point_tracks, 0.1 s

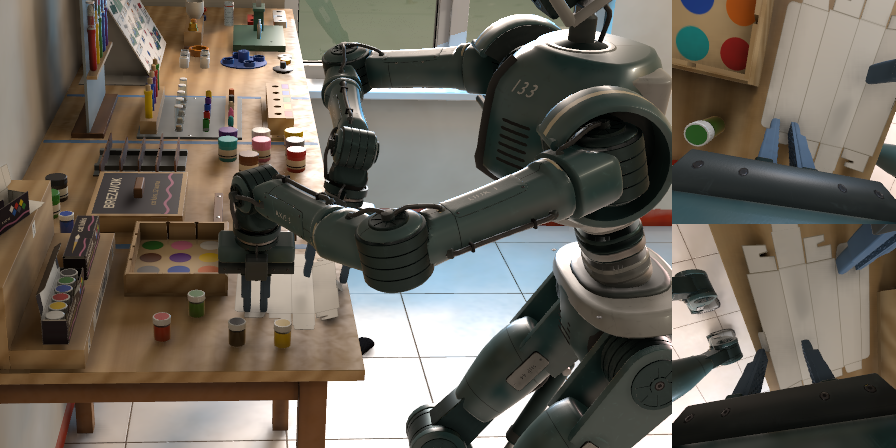R -16 77 1723, -22 93 31, -97 -18 -13, 48. L -123 120 1636, -6 81 58, 100 1 9, 14. Base. Camera 780, 4 -92 -40
0: (341.5, 200.9, 1.687)
1: (345.9, 274.4, 1.728)
2: (304.4, 266.8, 1.719)
10: (255.7, 238.3, 1.566)
11: (265.5, 301.4, 1.638)
12: (243.4, 301.3, 1.635)
base: (0.000, 0.000, 0.000)

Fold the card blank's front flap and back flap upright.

0: (346.5, 197.1, 1.709)
1: (346.1, 271.4, 1.743)
2: (305.7, 261.5, 1.732)
10: (255.2, 241.7, 1.567)
11: (264.8, 304.9, 1.638)
12: (242.8, 304.7, 1.635)
